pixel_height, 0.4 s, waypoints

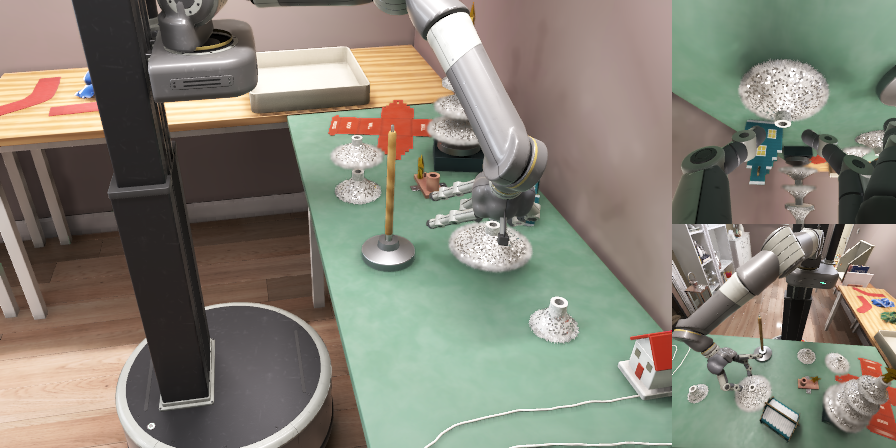R 313 688 1053, 12 79 60, -98 0 20, 48, tips 0 -37 176, 30 124 157, 0 34 178, -30 125 157. Camera 793, -1 55 83, 100 2 0

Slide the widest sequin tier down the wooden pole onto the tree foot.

R494218097500500500490t500505499i500497503m500493499r500498502
